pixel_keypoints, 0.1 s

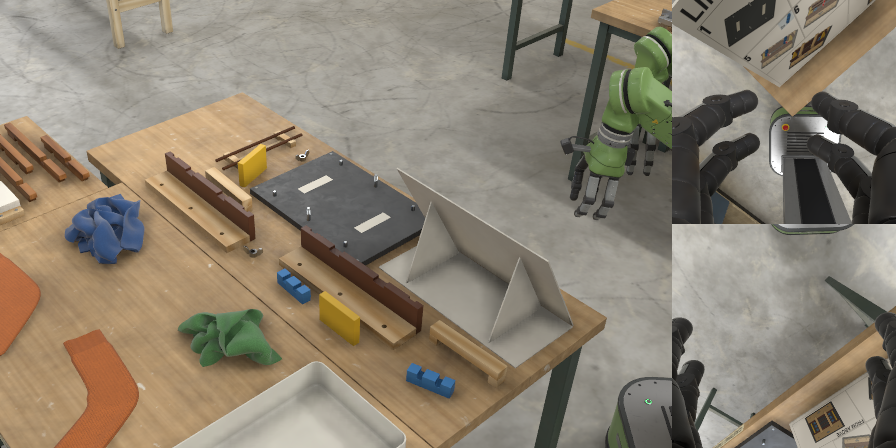R 675 -165 1912, 0 80 60, -6 60 -80, 126, tips 18 -74 147, 18 74 147, -18 74 147, -18 -74 147. L 490 -39 1639, -14 78 61, 6 -61 79, 38, tips 18 27 147, 18 -27 147, -18 -27 147, -18 27 147. Base. Camera 1273, 1 -80 -60

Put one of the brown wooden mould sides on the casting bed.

R804322499785367500799417500 L768394499745458498750481501t500500500i500500501m500500501r500500501 B500483512
